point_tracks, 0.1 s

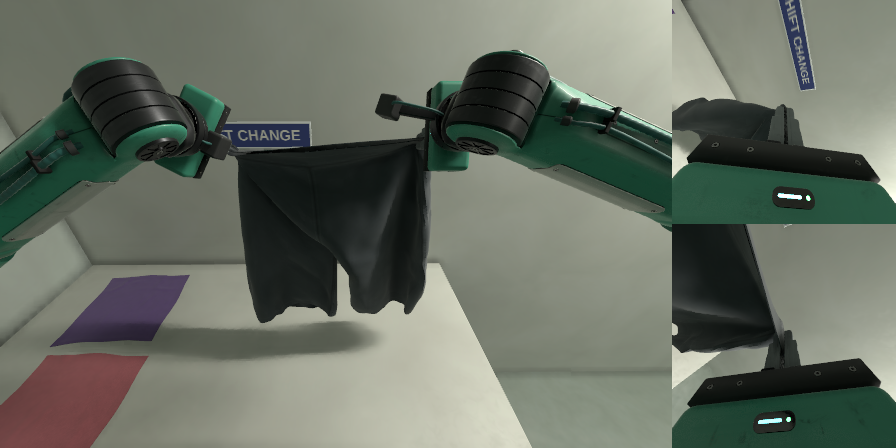R 151 -142 473, -1 -14 99, 1 -99 -14, 3. L -195 -136 473, 0 -14 99, 46 -88 -12, 2. Base. Head 0 31. Camera 1516, 0 -85 -53
0: (453.2, 125.1, 0.354)
1: (422.7, 147.1, 0.475)
2: (423.4, 133.0, 0.472)
10: (183.1, 129.9, 0.355)
11: (223.8, 137.7, 0.472)
12: (218.5, 149.6, 0.475)
base: (0.000, 0.000, 0.000)
head: (0.000, 0.549)

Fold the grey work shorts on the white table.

0: (454.0, 124.7, 0.354)
1: (423.3, 145.7, 0.474)
2: (423.9, 133.6, 0.471)
10: (182.3, 129.7, 0.355)
11: (223.8, 138.8, 0.473)
12: (217.3, 148.4, 0.475)
